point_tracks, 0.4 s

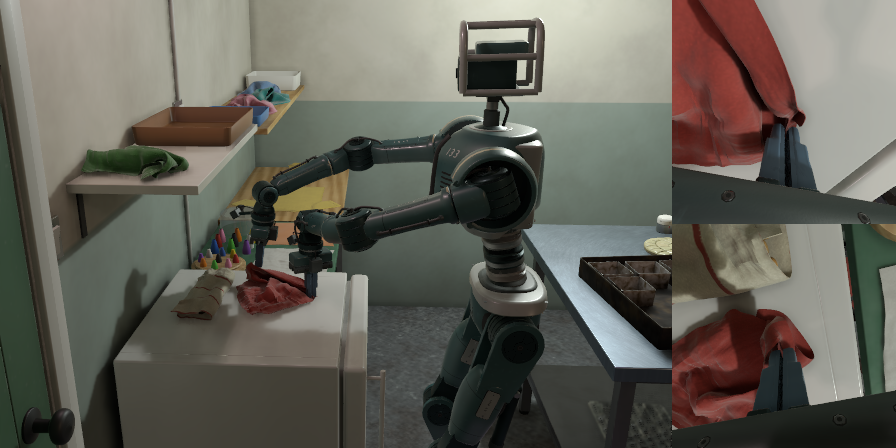R -222 111 1900, -12 94 32, 6 -32 95, 1. L -69 190 1821, 0 95 32, 91 -13 39, 2. Base. Camera 773, 0 -95 -32
0: (261.5, 222.2, 1.861)
1: (257.4, 262.6, 1.889)
2: (258.7, 259.9, 1.910)
10: (309.6, 251.2, 1.783)
11: (313.9, 291.0, 1.825)
12: (306.4, 292.4, 1.816)
base: (0.000, 0.000, 0.000)

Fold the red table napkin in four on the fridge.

0: (264.1, 220.7, 1.859)
1: (260.3, 261.1, 1.888)
2: (261.4, 258.6, 1.907)
10: (309.5, 250.0, 1.781)
11: (313.3, 290.0, 1.823)
12: (306.6, 291.2, 1.816)
